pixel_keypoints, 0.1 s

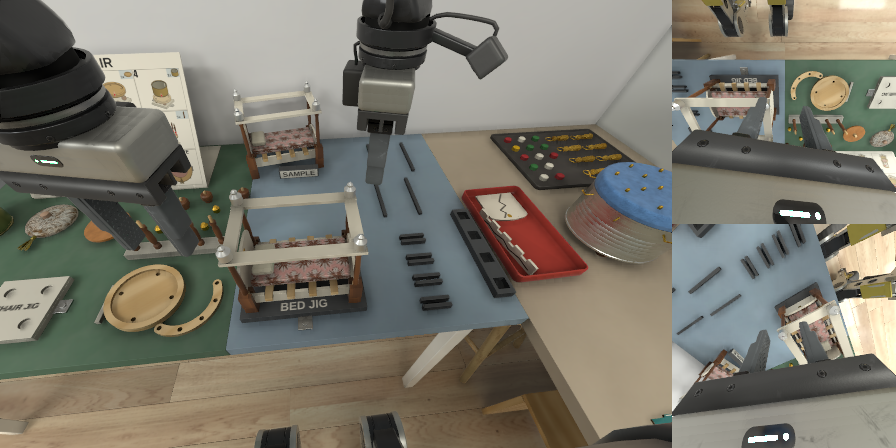R 53 -81 351, 0 66 75, -19 74 -65, 42. L -173 14 260, 0 66 75, -99 -9 8, 47. Base. Head -6 49. Camera 444, 0 -66 -75

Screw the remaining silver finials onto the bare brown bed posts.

R605242404575386439575435419 L138342339236530399311544396 B500500500
